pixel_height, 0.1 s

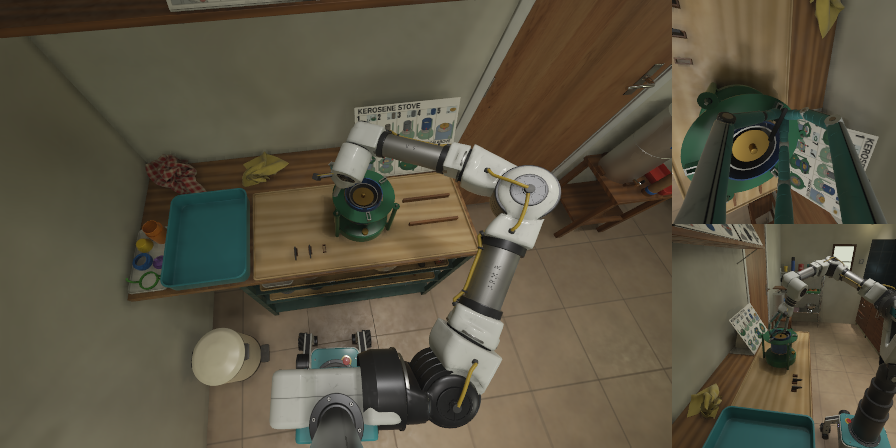R 9 803 561, -9 88 46, 35 -41 84, 1, tips 0 -10 199, 4 3 199, -4 3 199. Base. Camera 1044, 0 90 44, 100 0 0

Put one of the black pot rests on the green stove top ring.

R338181232498499500512t500519492i485485491m513485492 B500500500
